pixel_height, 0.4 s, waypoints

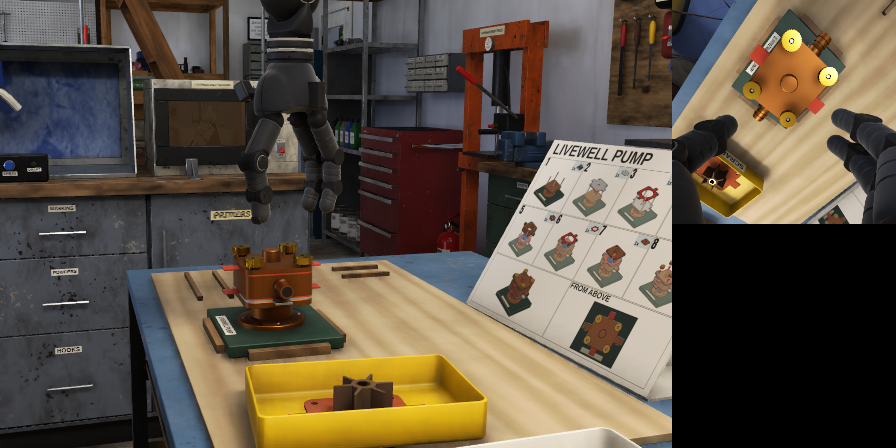R -57 135 1005, 1 100 0, 58 -1 82, 96, tips 0 -60 177, 15 58 179, -15 58 178. Base. Camera 331, 0 16 99, 100 -1 0

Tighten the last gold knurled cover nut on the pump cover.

R257154255500487500557t500471500i500530500m500530500 B500500500
